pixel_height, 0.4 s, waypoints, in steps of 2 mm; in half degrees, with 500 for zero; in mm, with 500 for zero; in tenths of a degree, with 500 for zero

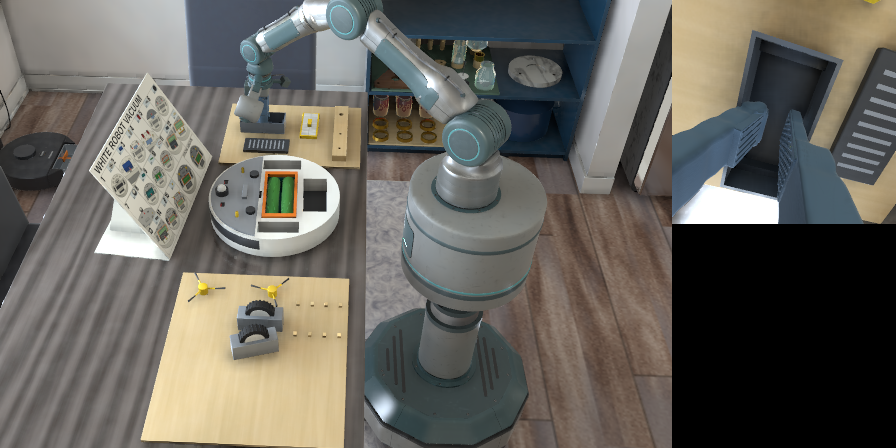R -194 1312 1885, 0 100 1, -4 1 -100, 16. Base. Camera 2103, 1 67 74, 100 -2 0

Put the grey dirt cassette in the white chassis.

R262122396500500500506
